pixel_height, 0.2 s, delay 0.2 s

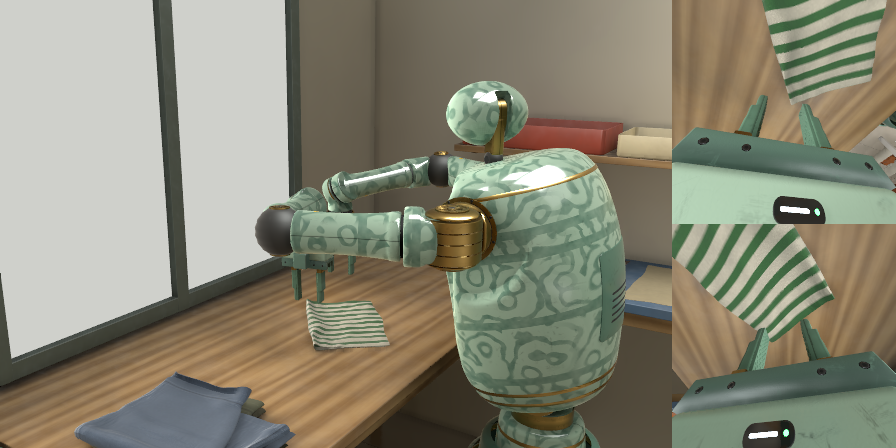R 10 570 1766, 0 100 1, -93 0 37, 45. L -65 569 1559, 2 100 0, 93 -2 -38, 45. Base. Camera 685, 0 25 97, 100 1 0

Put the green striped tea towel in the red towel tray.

R361260141499533501504 L306281142501532502504 B500500500
